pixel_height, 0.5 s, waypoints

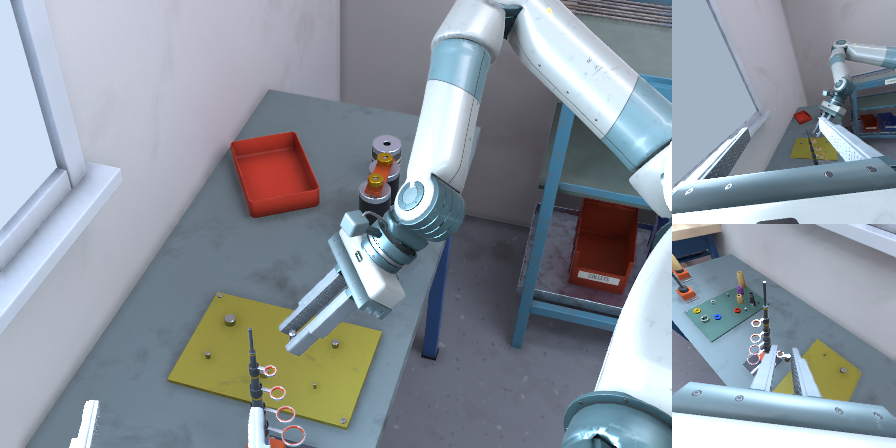R -57 884 749, -67 71 -21, -30 -1 95, 25. L -139 617 425, -10 17 98, 98 17 7, 128. Base. Camera 1097, 0 67 74, 100 0 0

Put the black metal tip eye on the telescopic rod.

R280308291500442500475 L174423480 B500500500
